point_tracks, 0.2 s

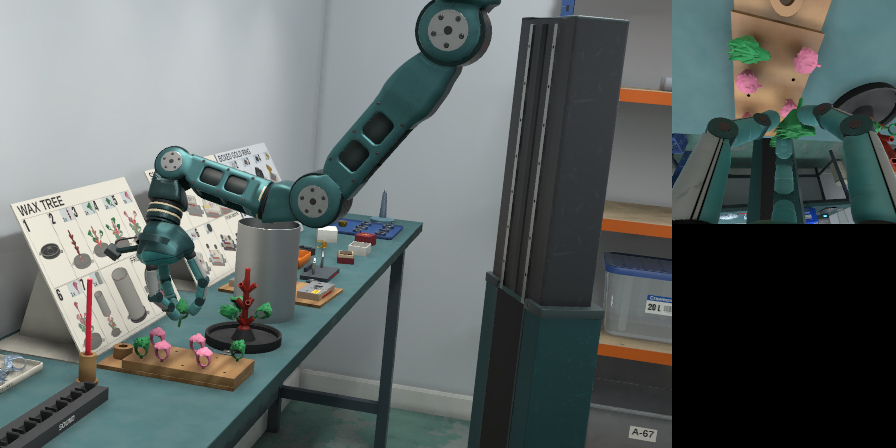R -271 147 1604, 18 95 26, 52 -32 79, 24, tips 0 -14 153, 21 12 152, -19 11 153. Base. Camera 570, 8 -98 -19
0: (163.0, 242.4, 1.572)
1: (170.2, 312.7, 1.587)
2: (186.8, 302.9, 1.621)
3: (0.000, -0.014, 0.153)
4: (0.021, 0.012, 0.152)
5: (-0.019, 0.011, 0.153)
base: (0.000, 0.000, 0.000)

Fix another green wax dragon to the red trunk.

0: (162.8, 243.9, 1.574)
1: (174.6, 307.0, 1.619)
2: (181.7, 297.8, 1.643)
3: (0.000, -0.011, 0.151)
4: (0.018, 0.011, 0.151)
5: (-0.015, 0.008, 0.151)
